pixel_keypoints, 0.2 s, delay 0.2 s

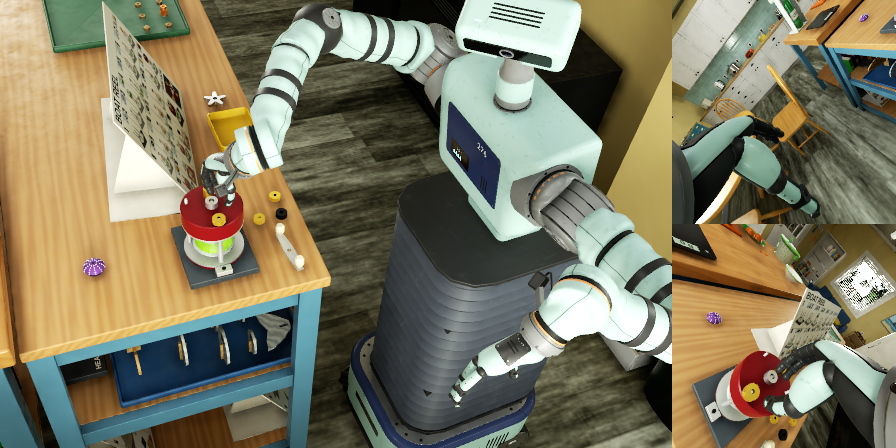R -209 -53 1371, -8 68 73, -66 -58 47, 31, tips 12 18 104, 20 61 105, 5 62 105. L 216 233 1097, -8 68 73, 91 -25 33, 81, tips 13 10 103, 18 -89 104, 3 -90 105. Base. Camera 1188, 8 -68 -73

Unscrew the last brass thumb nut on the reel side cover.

R381395510392482508374456510t500500500i500500500m500500500 L666665500 B500500500
